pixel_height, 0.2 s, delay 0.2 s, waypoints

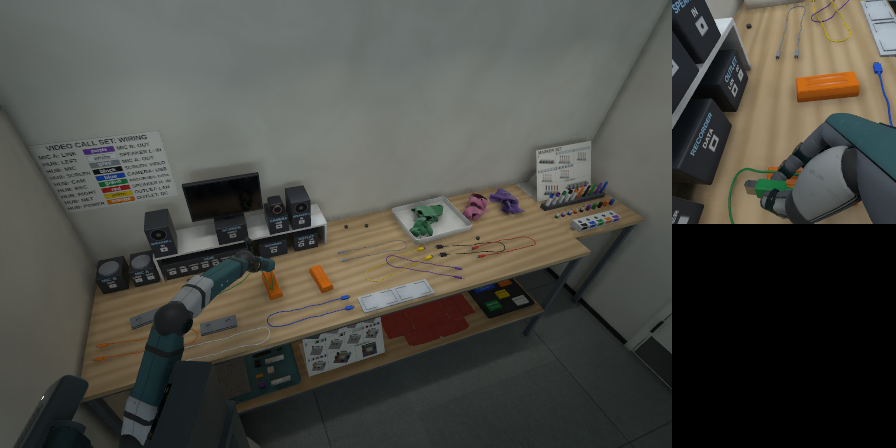R -280 1152 1053, -42 69 60, 90 42 14, 1, tips 16 35 124, 17 57 126, 7 45 62. Base. Camera 1282, 2 66 75, 100 -3 0

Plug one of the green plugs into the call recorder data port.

R242269167460510522499t501515495i502483494m500500500 B500500500
